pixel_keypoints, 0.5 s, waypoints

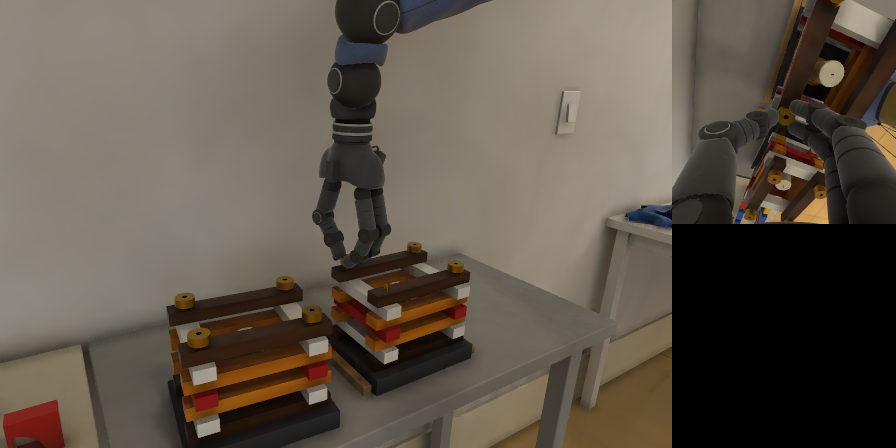R 18 44 763, -3 95 31, 74 23 -63, 12, tips 0 -18 176, 15 16 177, -15 17 177. Base. Camera 456, 2 -95 -31

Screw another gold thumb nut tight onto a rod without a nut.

R515431501513536501512543502t500510496i500491497m500493497 B500500500
